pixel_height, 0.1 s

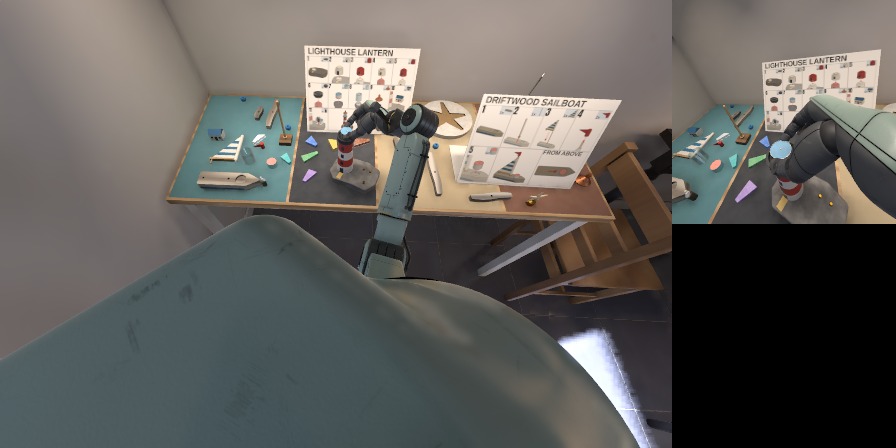R 39 579 631, -69 72 7, 11 0 99, 19, tips 20 30 149, 21 82 150, 8 54 76, -14 51 67. Base. Head 53 63. Camera 788, 0 89 46, 100 0 0

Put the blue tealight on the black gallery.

R347130208500500500486t499500500i500499500m500500500r500500500 B500500500
